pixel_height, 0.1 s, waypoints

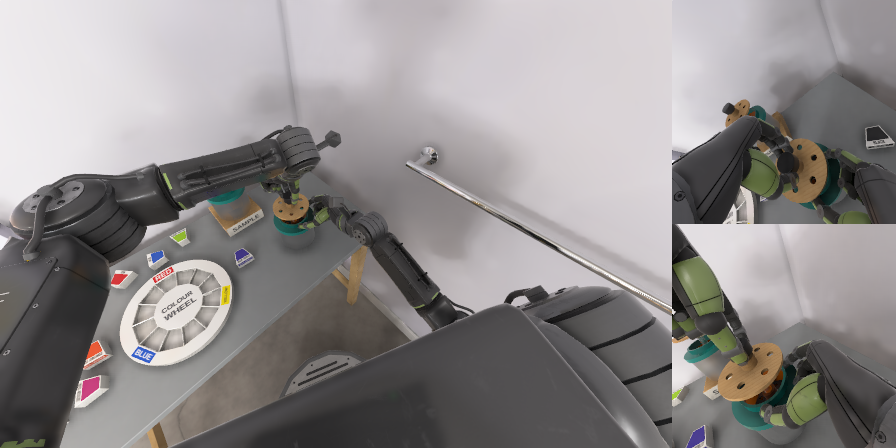R -90 508 418, -83 55 5, 4 -4 100, 41, tips 23 9 124, 19 85 126, 7 44 72, -10 40 64, -21 40 58. L -127 427 422, -1 100 0, 68 0 -74, 24, tips 15 -23 124, 24 -62 125, 6 -63 125, -10 -41 61, -21 -40 55. Base. Camera 608, 0 79 61, 100 0 0

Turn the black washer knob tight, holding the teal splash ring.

R305219085496501497497t492501500i496500500m500500500r500501499l500500500 L287195180500558499486t500485496i499506498m500507498r500500497l500500498 B500500500
